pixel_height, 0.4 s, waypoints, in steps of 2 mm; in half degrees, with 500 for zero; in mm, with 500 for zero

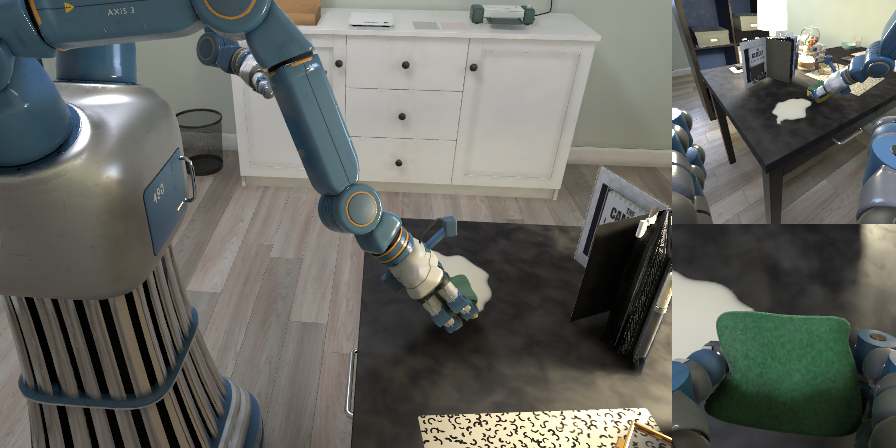R 176 540 664, 72 70 0, 7 -8 -99, 66, tips 0 -45 116, 16 44 117, -15 44 117. L -84 346 1070, 76 13 -64, -63 -8 -77, 115, tips 0 72 116, 15 -71 117, -15 -71 117. Camera 1357, 0 53 85, 100 0 0

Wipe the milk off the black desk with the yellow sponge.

R424290392498487500486t500502500i500496500m500498500 L291084506
